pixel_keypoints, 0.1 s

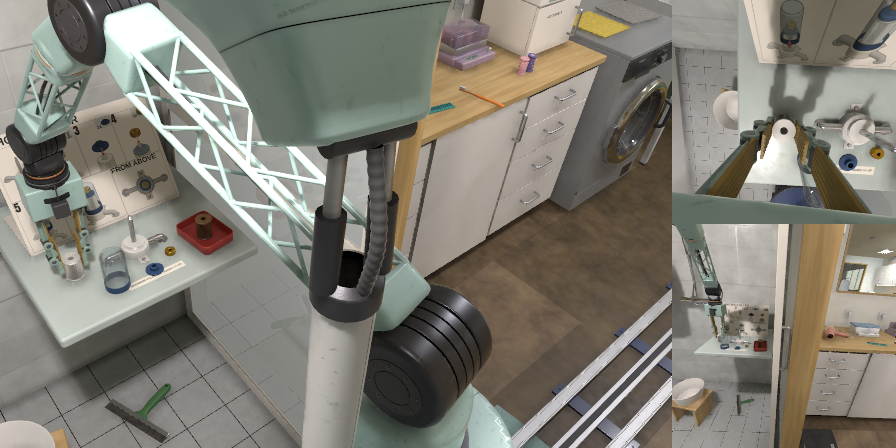R -630 82 1473, -7 76 64, 80 -34 49, 41. Base. Camera 1116, 7 -76 -64

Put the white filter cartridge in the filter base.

R222474483221539486245527483
